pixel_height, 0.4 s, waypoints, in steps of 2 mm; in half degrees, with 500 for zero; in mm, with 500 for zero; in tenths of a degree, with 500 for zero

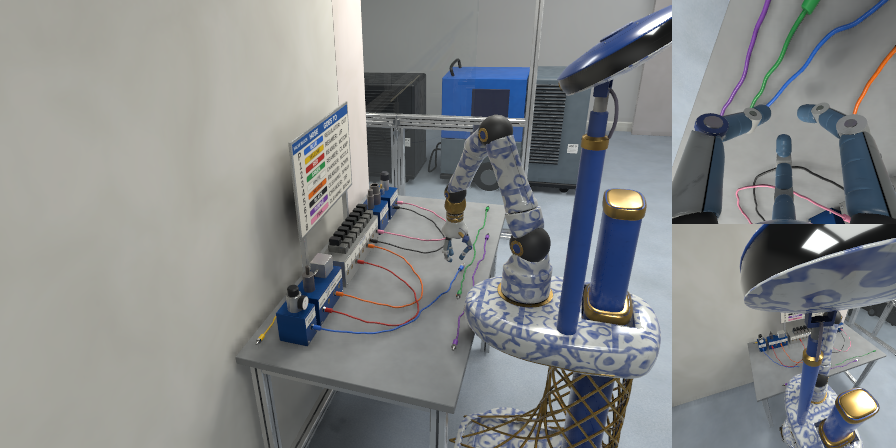R 360 1017 1705, 2 100 1, -96 1 29, 33, tips 0 -24 146, 21 13 147, -22 12 146. Base. Camera 1928, -3 45 89, 100 7 0

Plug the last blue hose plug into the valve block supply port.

R462258439498521501501t500500500i500500500m500500500 B500500500
